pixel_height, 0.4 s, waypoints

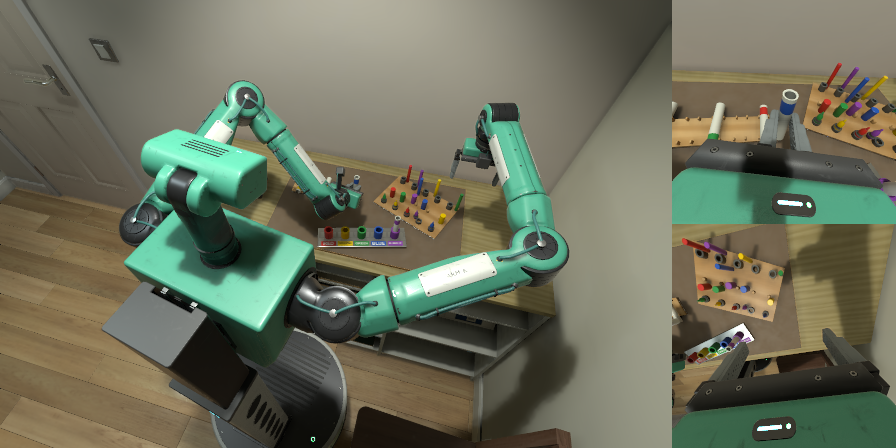R 393 762 734, -1 100 0, 96 1 -27, 110. L 55 924 847, 40 47 79, 89 2 -46, 17. Base. Camera 1044, -1 80 60, 100 1 0

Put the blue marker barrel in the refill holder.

R473177282 L362194127502553496496 B500500500
